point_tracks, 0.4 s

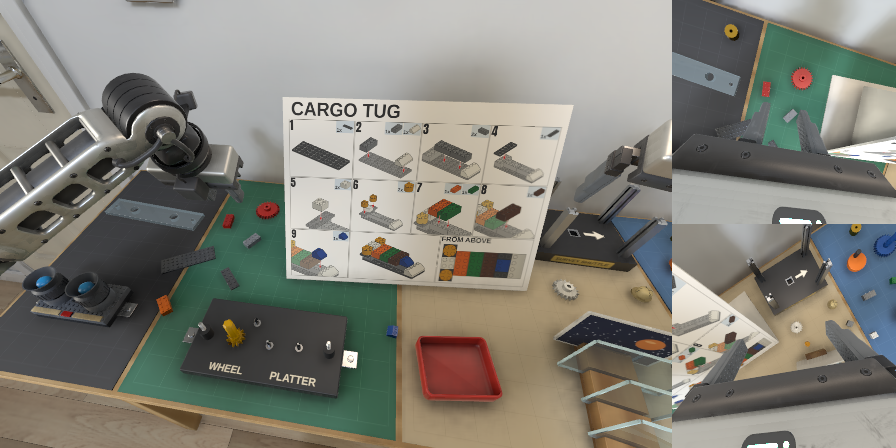R 375 -22 366, 19 33 92, 90 33 -30, 110. L -193 -52 512, 4 31 95, 100 7 -7, 39. Base. Camera 1263, 0 -68 -74
0: (745.4, 151.4, 0.255)
1: (579.1, 190.0, 0.385)
2: (706.2, 222.7, 0.347)
10: (188.0, 156.4, 0.398)
11: (240.0, 194.2, 0.510)
12: (206.9, 191.9, 0.514)
base: (0.000, 0.000, 0.000)

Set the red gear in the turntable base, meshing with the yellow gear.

0: (745.4, 151.4, 0.255)
1: (579.1, 190.0, 0.386)
2: (706.2, 222.7, 0.347)
10: (223.8, 151.5, 0.461)
11: (266.9, 188.9, 0.567)
12: (239.6, 182.8, 0.579)
